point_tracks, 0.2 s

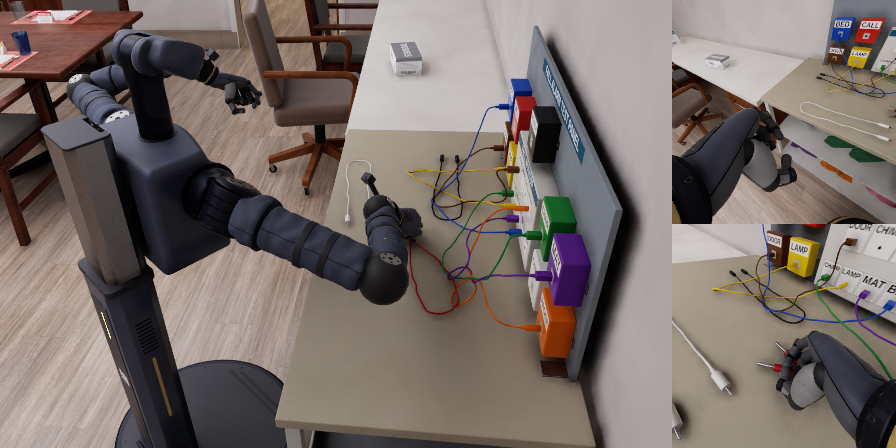R 162 21 1601, -15 46 88, 93 -25 28, 0, tips 18 44 104, 20 55 104, 6 44 66, -10 41 59, -21 41 53. L -244 -316 1728, 39 90 20, -70 43 -57, 13, tips 17 -27 107, 17 -67 107, 6 -43 74, -10 -40 66, -21 -39 59. Base. Camera 941, -4 -82 -57
0: (408.2, 208.9, 1.496)
1: (393.3, 231.8, 1.598)
2: (400.1, 229.9, 1.604)
3: (0.018, 0.044, 0.104)
4: (0.020, 0.055, 0.104)
5: (0.006, 0.044, 0.066)
6: (-0.010, 0.041, 0.059)
7: (-0.021, 0.041, 0.053)
10: (230.6, 71.2, 1.704)
11: (244.2, 113.2, 1.719)
12: (253.3, 109.4, 1.738)
13: (0.017, -0.027, 0.107)
14: (0.017, -0.067, 0.107)
15: (0.006, -0.043, 0.074)
16: (-0.010, -0.040, 0.066)
17: (-0.021, -0.039, 0.059)
base: (0.000, 0.000, 0.000)

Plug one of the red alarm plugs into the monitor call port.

0: (408.2, 210.6, 1.498)
1: (393.0, 233.5, 1.600)
2: (399.9, 231.6, 1.606)
3: (0.019, 0.051, 0.100)
4: (0.021, 0.049, 0.102)
5: (0.006, 0.045, 0.065)
6: (-0.010, 0.042, 0.057)
7: (-0.021, 0.041, 0.052)
10: (231.0, 71.2, 1.705)
11: (244.5, 113.3, 1.719)
12: (253.6, 109.5, 1.738)
17: (-0.021, -0.038, 0.059)
